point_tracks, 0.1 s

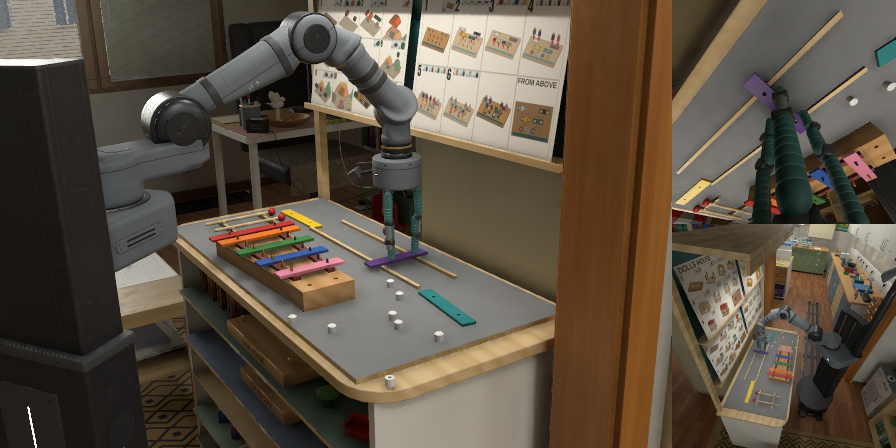R 133 50 1585, 5 95 31, 49 25 -84, 52. Base. Camera 586, -4 -95 -31
0: (396.5, 192.0, 1.548)
1: (388.3, 242.0, 1.615)
2: (407.3, 251.3, 1.555)
base: (0.000, 0.000, 0.000)

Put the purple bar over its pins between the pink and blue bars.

0: (396.5, 194.6, 1.549)
1: (388.4, 244.4, 1.616)
2: (407.3, 253.8, 1.556)
